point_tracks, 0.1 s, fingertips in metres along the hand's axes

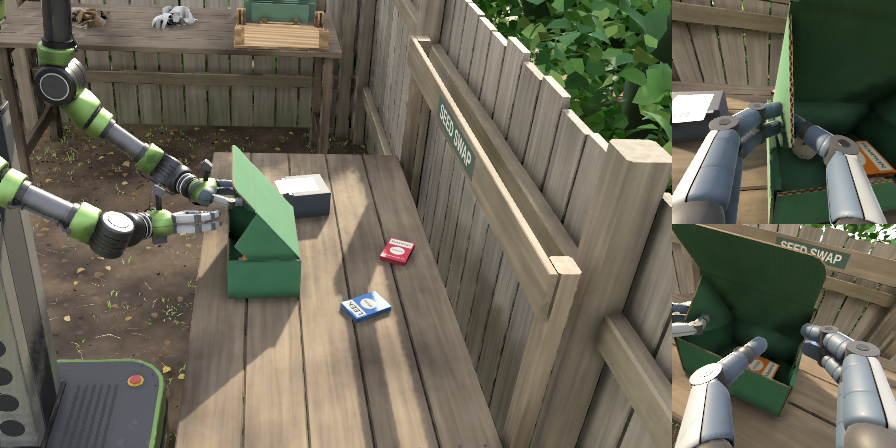R -283 -15 1600, 91 -11 39, 41 18 -89, 37, tips 0 -28 145, 12 27 146, -12 27 147. L -224 -68 1826, 99 14 5, -3 52 -85, 0, tips 0 7 142, 12 -9 145, -12 -8 145. Base. Camera 1048, 6 -85 -52
0: (155.8, 222.2, 1.553)
1: (206.6, 214.1, 1.626)
2: (212.9, 218.6, 1.575)
3 thumb: (0.000, -0.028, 0.145)
4 index: (0.012, 0.027, 0.146)
5 middle: (-0.012, 0.027, 0.147)
10: (201.2, 189.7, 1.820)
11: (247.3, 198.4, 1.818)
12: (248.3, 194.6, 1.835)
13 thumb: (0.000, 0.007, 0.142)
14 index: (0.012, -0.009, 0.145)
15 middle: (-0.012, -0.008, 0.145)
base: (0.000, 0.000, 0.000)

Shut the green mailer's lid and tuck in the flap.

0: (154.7, 201.9, 1.538)
1: (203.2, 194.6, 1.623)
2: (212.4, 194.0, 1.563)
3 thumb: (0.000, -0.034, 0.145)
4 index: (0.012, 0.033, 0.146)
5 middle: (-0.012, 0.033, 0.147)
10: (201.5, 189.9, 1.820)
11: (247.5, 199.0, 1.817)
12: (248.6, 195.1, 1.835)
13 thumb: (0.000, -0.005, 0.136)
14 index: (0.012, 0.001, 0.142)
15 middle: (-0.012, 0.003, 0.139)
